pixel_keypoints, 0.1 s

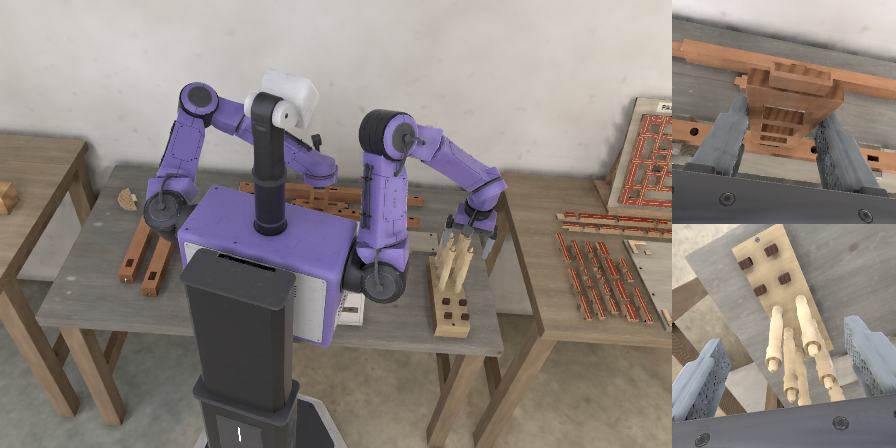R 334 59 1408, -7 72 69, -96 -25 16, 94. L -45 -143 1594, -2 -3 100, 100 7 2, 55. Base. Camera 1276, 7 -72 -69

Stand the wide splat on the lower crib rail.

R639482500 L483424502494429502472426502 B500500500
